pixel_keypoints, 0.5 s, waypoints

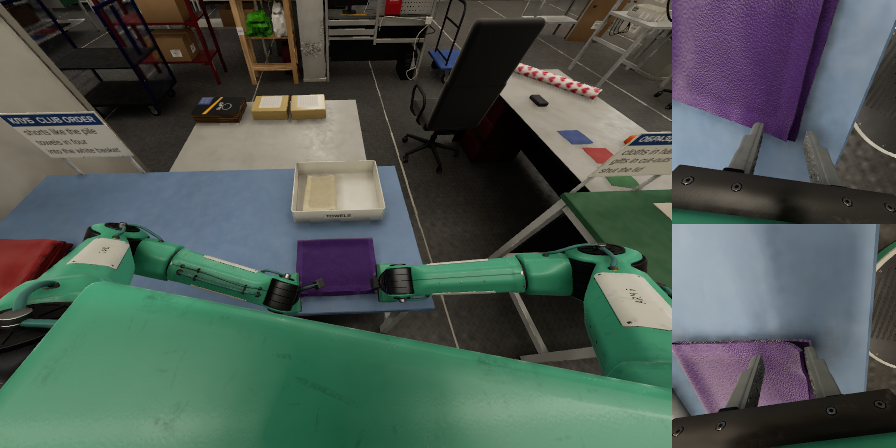R 143 204 770, -10 28 96, 4 96 -28, 45. L -127 229 753, 4 27 96, 10 96 -27, 45. Base. Head 10 55. Camera 782, 0 -57 -82

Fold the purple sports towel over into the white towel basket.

R554592467541587470544617457 L450605467459627459459596471 B500500500
